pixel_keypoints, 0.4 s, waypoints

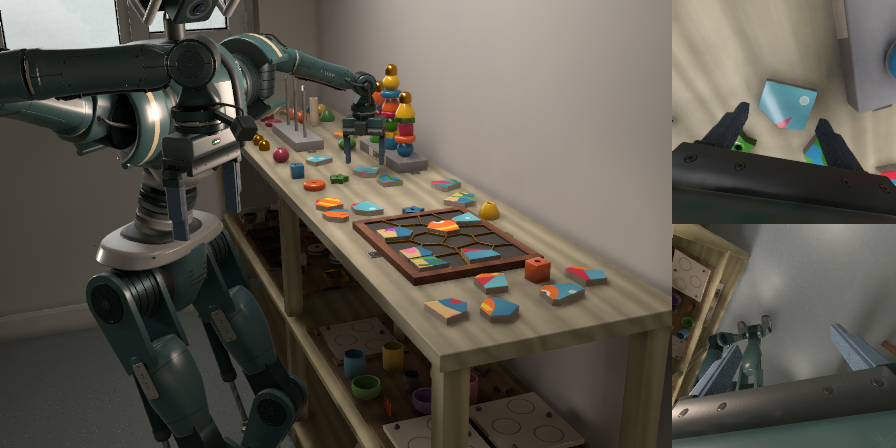R -173 -9 1056, 3 94 33, -44 31 -84, 110. L 80 -178 2157, 3 94 33, 96 6 -26, 83. Base. Camera 597, -3 -94 -33

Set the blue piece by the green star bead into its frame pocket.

R364359500 L527351504546416504510414504 B500500500
